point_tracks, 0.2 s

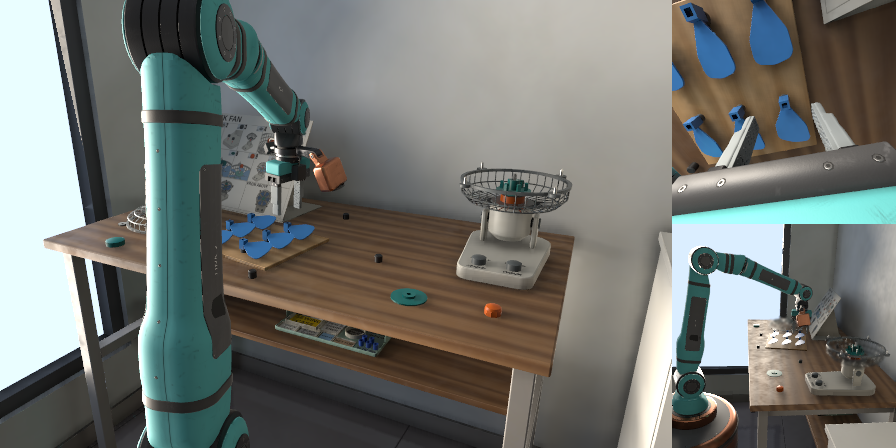R -119 -42 1260, -5 94 35, 61 -25 75, 66. Base. Camera 441, 0 -95 -32
0: (288.1, 159.1, 1.218)
1: (275.4, 210.1, 1.228)
2: (298.6, 202.3, 1.293)
base: (0.000, 0.000, 0.000)

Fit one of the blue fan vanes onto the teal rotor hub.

0: (288.6, 164.5, 1.224)
1: (281.5, 213.3, 1.248)
2: (293.7, 209.1, 1.283)
